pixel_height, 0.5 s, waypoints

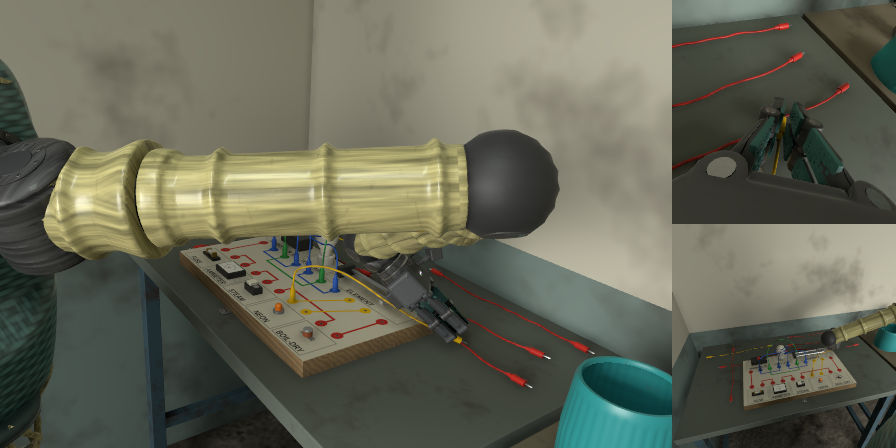R 247 530 983, 74 66 -15, -19 0 -98, 11. Base. Camera 566, 2 33 95, 100 -5 0

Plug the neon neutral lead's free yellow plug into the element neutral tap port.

R439283115507516526489 B500500500
